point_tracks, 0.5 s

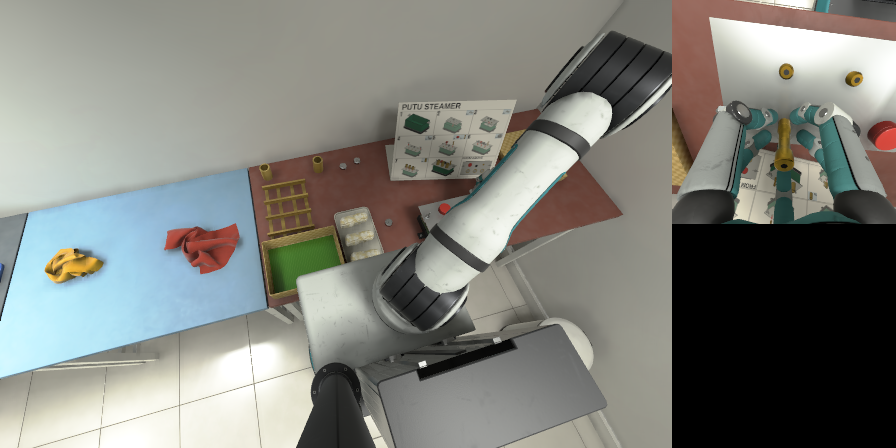R 512 -91 934, 0 43 90, -83 -50 24, 34, tips 0 -25 146, 24 -8 146, 15 20 146, -15 20 146, -23 -8 146. Base. Camera 937, 0 -43 -90
0: (501.5, 176.8, 0.826)
1: (489.8, 200.6, 0.928)
2: (474.9, 193.3, 0.940)
3: (0.000, -0.025, 0.146)
4: (0.024, -0.008, 0.146)
5: (0.015, 0.020, 0.146)
6: (-0.015, 0.020, 0.146)
7: (-0.023, -0.008, 0.146)
base: (0.000, 0.000, 0.000)

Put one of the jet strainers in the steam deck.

0: (505.7, 172.3, 0.805)
1: (495.4, 198.2, 0.905)
2: (475.9, 188.7, 0.922)
3: (0.000, -0.032, 0.146)
4: (0.031, -0.010, 0.146)
5: (0.019, 0.026, 0.146)
6: (-0.019, 0.026, 0.146)
7: (-0.030, -0.010, 0.146)
